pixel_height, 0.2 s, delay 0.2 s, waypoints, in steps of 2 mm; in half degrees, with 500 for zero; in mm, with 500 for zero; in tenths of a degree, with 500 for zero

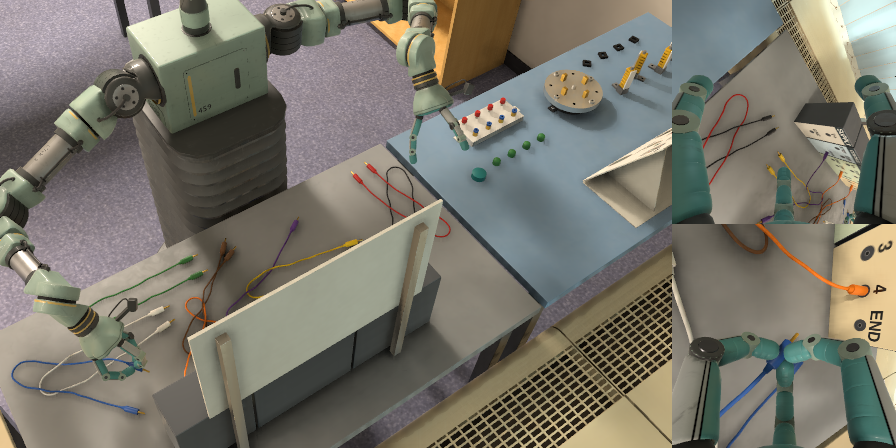R -374 1406 686, 56 81 -21, 8 -30 -95, 9, tips 0 -14 132, 8 4 131, -12 8 132. L 304 1218 1173, 35 67 -65, 33 -74 -59, 142, tips 0 82 147, 71 -41 147, -71 -41 147. Base. Camera 2317, 3 79 61, 100 -3 0

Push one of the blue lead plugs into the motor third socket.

R168354476496534492491t500506496i498499499m505492494 L446147550 B500500500
